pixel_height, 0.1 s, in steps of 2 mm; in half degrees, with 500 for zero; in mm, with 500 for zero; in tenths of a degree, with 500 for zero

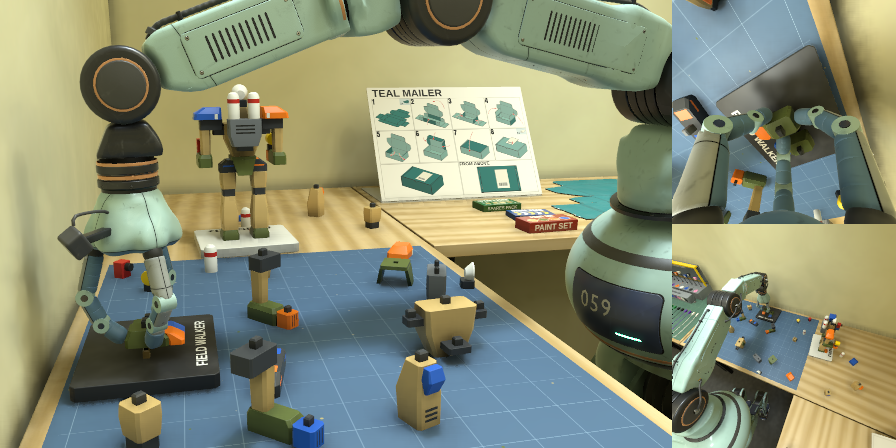R -205 269 649, 2 100 -2, -69 3 73, 30, tips 0 -24 146, 19 11 145, -20 11 146. Base. Camera 1099, 0 23 97, 100 0 0

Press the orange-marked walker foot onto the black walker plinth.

R141333412500499499485t500511496i492494496m511491494 B500500500
